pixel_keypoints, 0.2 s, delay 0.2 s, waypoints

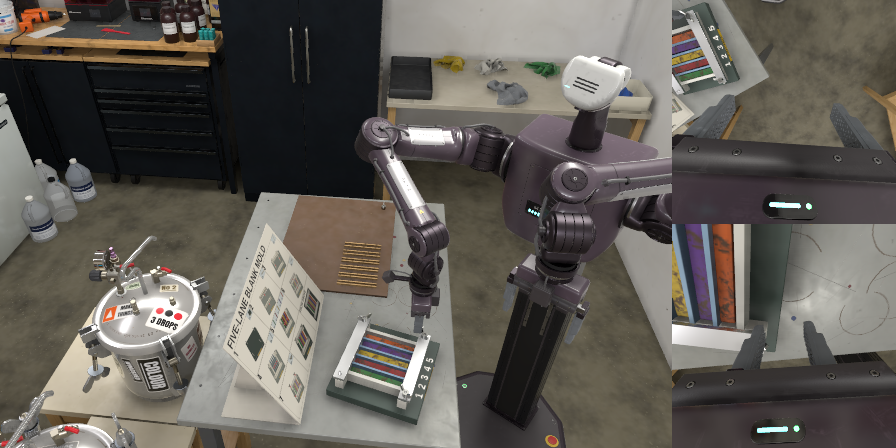R 216 255 1412, 1 78 62, 14 -62 77, 44. L 374 176 993, 1 78 62, 76 40 -51, 110. Base. Camera 1162, -1 -78 -62

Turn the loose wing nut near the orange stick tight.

R599597498595657500592632496 L715570500734667500667615500 B500500500
